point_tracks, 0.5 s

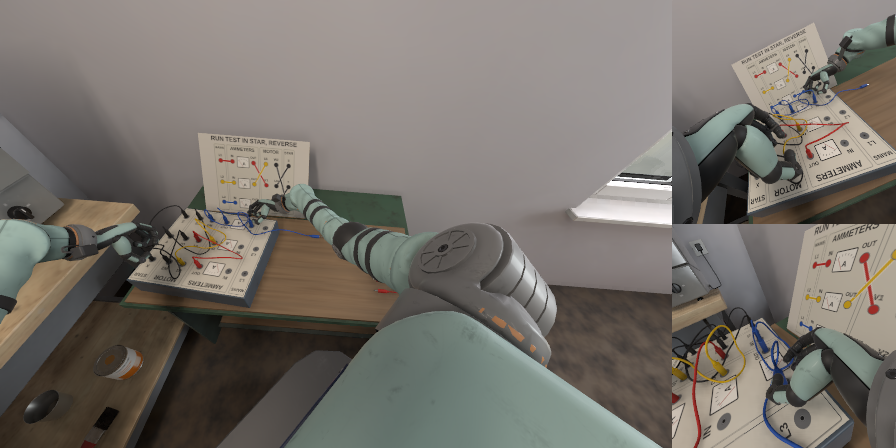R -294 -15 769, -69 73 -2, -60 -55 58, 11, tips 14 23 91, 14 57 92, 5 36 62. L -426 62 526, 33 61 72, 4 75 -66, 11, tips 14 -22 90, 14 -57 92, 6 -36 62. Base. Head -46 46. Camera 698, 5 -66 -75
0: (273.6, 193.4, 0.771)
1: (251.2, 221.3, 0.760)
2: (247.7, 216.3, 0.778)
3: (0.014, 0.023, 0.091)
4: (0.014, 0.057, 0.092)
5: (0.005, 0.036, 0.062)
10: (97.7, 217.4, 0.439)
11: (150.1, 255.2, 0.515)
12: (156.7, 244.1, 0.536)
13: (0.014, -0.022, 0.090)
14: (0.014, -0.057, 0.092)
15: (0.006, -0.036, 0.062)
base: (0.000, 0.000, 0.000)
head: (-0.810, 0.802)

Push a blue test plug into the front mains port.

0: (283.0, 178.5, 0.705)
1: (266.6, 210.9, 0.735)
2: (264.0, 205.4, 0.754)
4: (0.015, 0.057, 0.091)
10: (98.1, 217.3, 0.439)
11: (150.5, 255.2, 0.515)
12: (157.0, 244.1, 0.536)
14: (0.014, -0.056, 0.091)
15: (0.006, -0.037, 0.063)
head: (-0.808, 0.801)
